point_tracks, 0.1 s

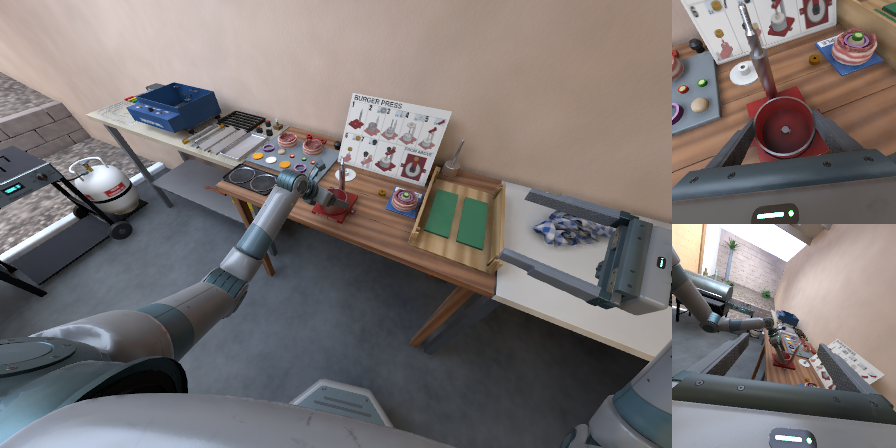R 323 1 401, -78 -42 46, 59 -74 33, 128. L -7 -98 896, 46 7 89, 76 50 -43, 102. Base. Camera 665, 0 -65 -76
0: (614.8, 257.5, 0.347)
1: (507.3, 257.3, 0.377)
2: (535.3, 193.6, 0.426)
10: (316.9, 191.5, 0.789)
11: (345.5, 204.7, 0.870)
12: (321.7, 190.6, 0.922)
base: (0.000, 0.000, 0.000)

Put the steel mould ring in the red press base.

0: (614.6, 257.3, 0.347)
1: (507.2, 257.2, 0.378)
2: (535.1, 193.5, 0.426)
10: (317.0, 192.7, 0.794)
11: (344.4, 205.2, 0.876)
12: (322.7, 192.2, 0.924)
